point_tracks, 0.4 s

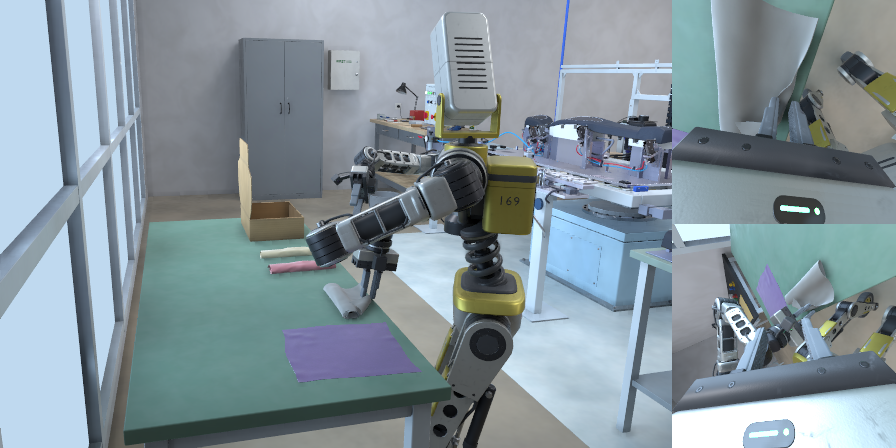R 54 -43 1672, -19 75 -63, 12 66 74, 48. L 85 183 1559, -18 96 20, 95 12 30, 15. Base. Camera 580, 2 -97 -25
0: (360.9, 178.2, 1.748)
1: (352.8, 199.7, 1.647)
2: (355.1, 216.0, 1.698)
10: (376.0, 248.9, 1.536)
11: (373.4, 292.8, 1.564)
12: (360.9, 291.7, 1.554)
base: (0.000, 0.000, 0.000)

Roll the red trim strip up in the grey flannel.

0: (360.9, 178.3, 1.748)
1: (352.8, 199.8, 1.647)
2: (355.1, 216.0, 1.698)
10: (379.1, 245.3, 1.535)
11: (377.7, 289.3, 1.564)
12: (365.1, 288.5, 1.554)
